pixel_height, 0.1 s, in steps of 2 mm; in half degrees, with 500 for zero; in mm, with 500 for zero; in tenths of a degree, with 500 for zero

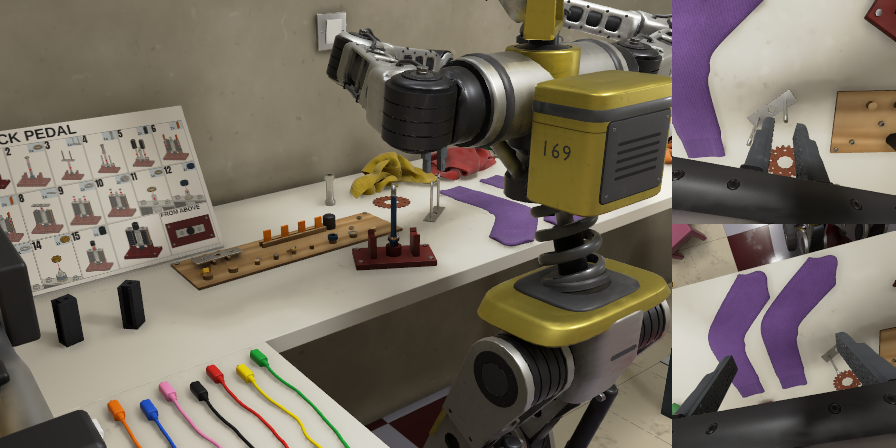R 383 295 1378, 0 100 0, -82 0 -57, 110. L 195 407 1400, 0 100 -1, -94 0 -34, 22. Base. Camera 1347, -1 36 93, 100 3 0

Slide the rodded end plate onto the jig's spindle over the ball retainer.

R528112526 L432166468501500500500 B500500500
